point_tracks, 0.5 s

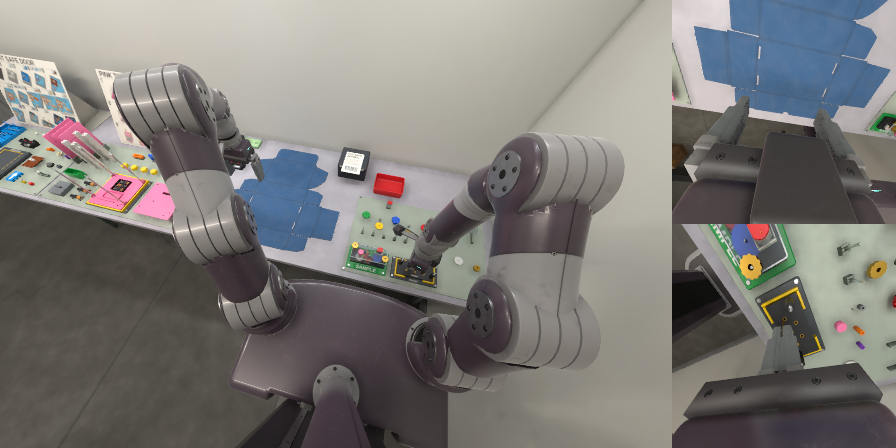R 241 131 707, 0 50 87, 49 -75 44, 2. L -288 -162 715, 0 50 87, 97 21 -12, 94. Base. Camera 753, 0 -50 -87
0: (424.6, 249.3, 0.603)
1: (410.2, 267.4, 0.702)
2: (412.6, 261.7, 0.712)
10: (229.2, 141.7, 0.611)
11: (261.2, 175.5, 0.708)
12: (228.3, 169.0, 0.722)
base: (0.000, 0.000, 0.000)

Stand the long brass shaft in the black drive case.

0: (423.8, 250.1, 0.612)
1: (409.9, 267.6, 0.711)
2: (412.0, 262.4, 0.720)
10: (229.3, 141.7, 0.611)
11: (261.3, 175.5, 0.708)
12: (228.4, 169.0, 0.722)
base: (0.000, 0.000, 0.001)
